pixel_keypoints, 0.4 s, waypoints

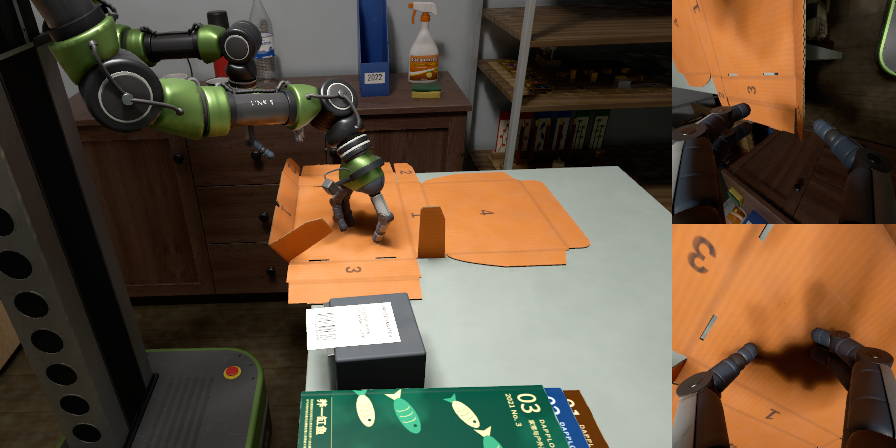R 49 9 980, 3 86 51, -72 -34 61, 58, tips 0 -38 144, 12 37 146, -12 37 146. L -120 -178 1172, 58 71 39, -80 42 42, 69, tips 0 42 145, 12 -44 147, -12 -43 147. Base. Camera 526, -4 -86 -51

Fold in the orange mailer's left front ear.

R524430506540528506508503508t500496502i500502501m500502501 L407316528432388523450369507t500496500i500508500m500507500 B500500500
